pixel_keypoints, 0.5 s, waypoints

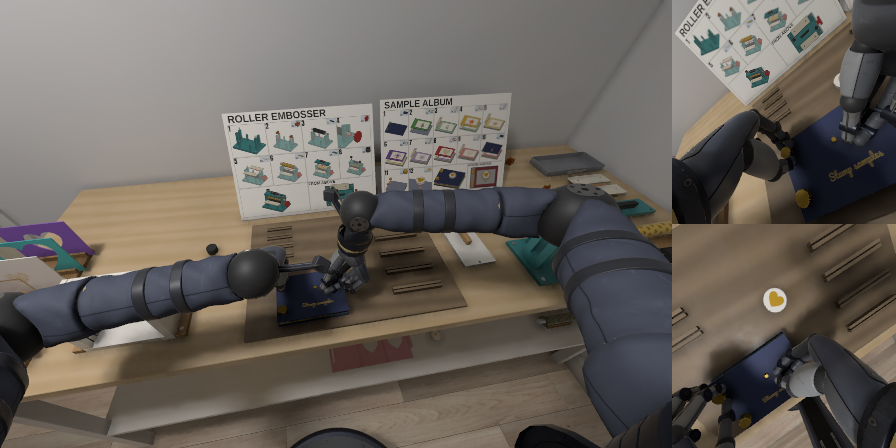R -22 140 598, -63 74 26, 61 26 75, 0, tips 16 42 124, 24 52 125, 5 47 122, -10 41 60, -21 40 55. L -122 131 605, 0 69 72, 16 71 -68, 13, tips 15 -32 124, 23 -58 125, 6 -62 126, -10 -40 63, -21 -39 56. Base. Head -10 46. Camera 574, 0 -70 -72

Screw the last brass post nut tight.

R524537501486592501492594501t500504498i499499500m501504502r500499500l500500500 L436535502444591506446579492t499492498i499503499m500506498r499499496l500499497 B500500500
